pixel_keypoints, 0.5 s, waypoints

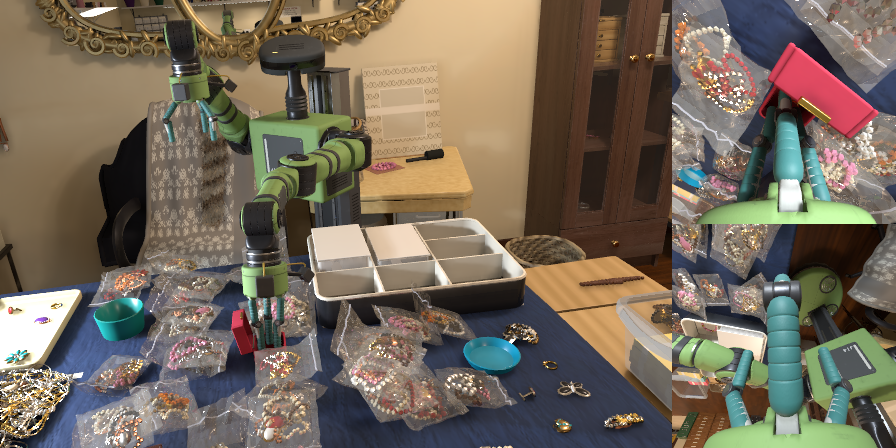R -324 -201 1280, 6 92 38, -80 -18 57, 102. L -125 218 1021, 5 99 11, -92 0 40, 20. Camera 623, -6 -92 -38

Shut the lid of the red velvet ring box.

R354293500380374499345367502 L425527482420623483439624482
